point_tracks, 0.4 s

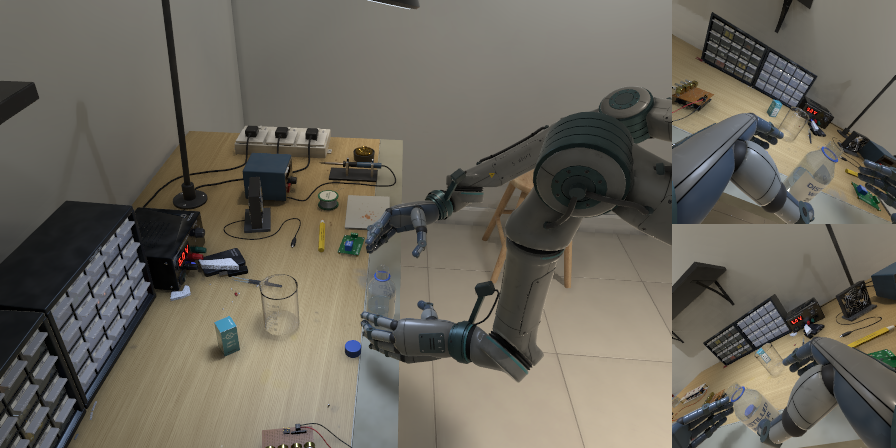R 113 44 1077, -32 77 -55, -94 -19 29, 80, tips 15 0 122, 21 95 122, 3 95 123, -12 96 120, -28 94 102. L 103 157 962, -28 -19 94, 95 -18 25, 93, tips 15 7 122, 21 -101 120, 4 -102 123, -13 -102 119, -28 -100 100. Camera 760, 0 -82 -57
0: (407.1, 199.9, 1.142)
1: (416.7, 250.3, 1.062)
2: (367.8, 240.3, 1.091)
3: (0.015, 0.000, 0.122)
4: (0.021, 0.095, 0.122)
5: (0.003, 0.095, 0.123)
6: (-0.012, 0.096, 0.120)
7: (-0.028, 0.094, 0.102)
10: (422.9, 337.6, 0.849)
11: (422.5, 304.7, 0.976)
12: (363.3, 318.6, 0.948)
13: (0.015, 0.007, 0.122)
14: (0.021, -0.101, 0.120)
15: (0.004, -0.102, 0.123)
16: (-0.013, -0.102, 0.119)
17: (-0.028, -0.100, 0.100)

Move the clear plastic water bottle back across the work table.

0: (407.1, 199.9, 1.142)
1: (416.8, 250.4, 1.062)
2: (367.7, 240.3, 1.091)
10: (420.5, 335.7, 0.856)
11: (419.4, 303.4, 0.982)
12: (363.1, 316.6, 0.956)
13: (0.015, 0.001, 0.122)
14: (0.021, -0.099, 0.121)
15: (0.004, -0.097, 0.123)
16: (-0.013, -0.096, 0.119)
17: (-0.028, -0.096, 0.102)
